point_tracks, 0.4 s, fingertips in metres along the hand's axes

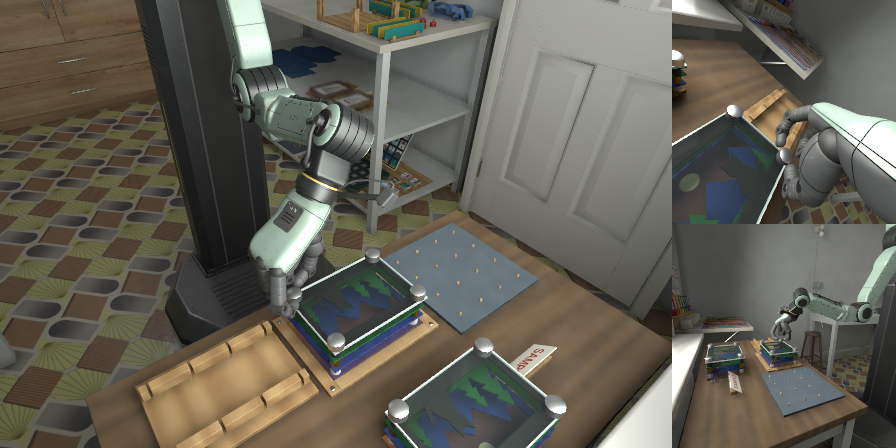R -65 114 692, -1 79 62, -71 43 -56, 7, tips 7 38 129, 38 73 131, 8 54 83, -13 51 74. Base. Camera 1304, 1 -79 -61
0: (288.4, 237.2, 0.618)
1: (299.3, 292.1, 0.699)
2: (286.2, 301.1, 0.684)
3 thumb: (0.007, 0.038, 0.129)
4 index: (0.038, 0.073, 0.131)
5 middle: (0.008, 0.054, 0.083)
6 ring: (-0.013, 0.051, 0.074)
base: (0.000, 0.000, 0.000)

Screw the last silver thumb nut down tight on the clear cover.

0: (288.3, 236.9, 0.618)
1: (297.7, 293.0, 0.697)
2: (287.6, 299.8, 0.686)
3 thumb: (0.014, 0.044, 0.127)
4 index: (0.034, 0.066, 0.129)
